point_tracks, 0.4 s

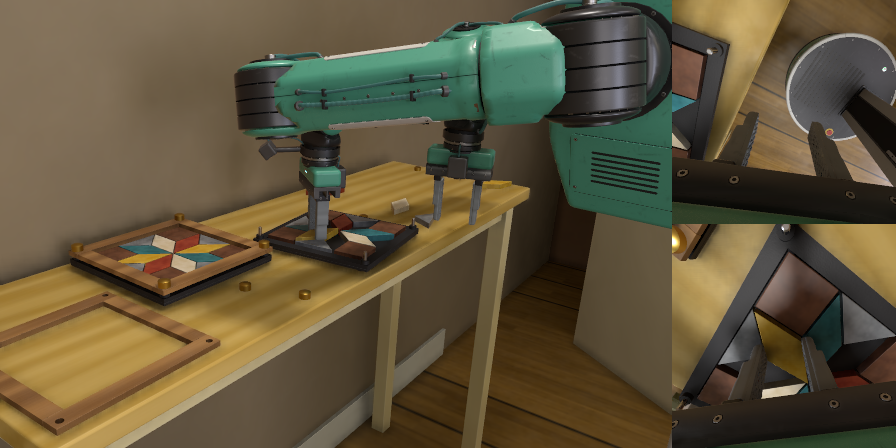R -34 8 1154, -4 94 33, -28 -33 90, 37. L 212 -16 1142, -4 95 32, 95 13 -28, 52. Base. Camera 1280, 4 -94 -33
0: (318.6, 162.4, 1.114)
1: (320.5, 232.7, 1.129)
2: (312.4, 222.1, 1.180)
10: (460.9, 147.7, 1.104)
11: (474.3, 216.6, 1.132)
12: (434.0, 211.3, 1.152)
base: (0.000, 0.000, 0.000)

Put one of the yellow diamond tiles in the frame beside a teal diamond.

0: (318.7, 162.4, 1.114)
1: (322.0, 234.5, 1.120)
2: (311.2, 220.3, 1.189)
